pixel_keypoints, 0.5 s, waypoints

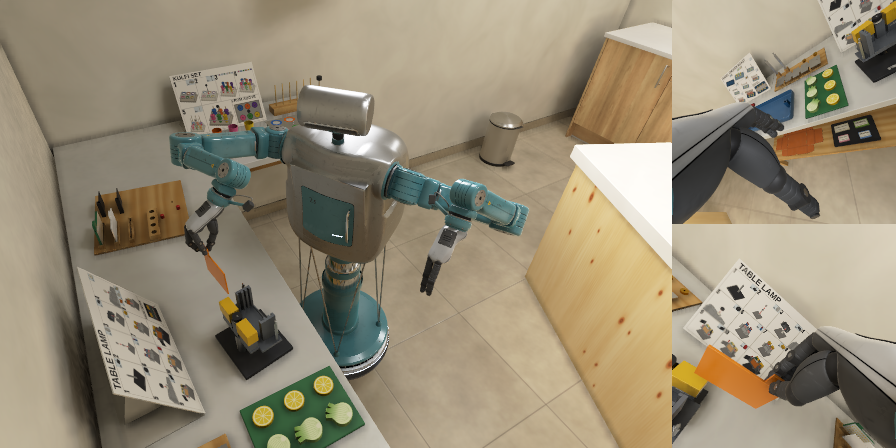R -356 66 1181, -6 81 58, -82 29 -49, 0, tips 15 37 124, 25 50 126, 6 52 125. L 251 129 1121, -3 75 66, 50 -56 66, 96, tips 15 12 123, 21 -106 124, 4 -106 125. Base. Camera 1129, 3 -75 -66

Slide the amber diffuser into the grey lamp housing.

R399495458407548460400553459t502514495i497492497m499494497 L604522500603552500588595500 B500500500
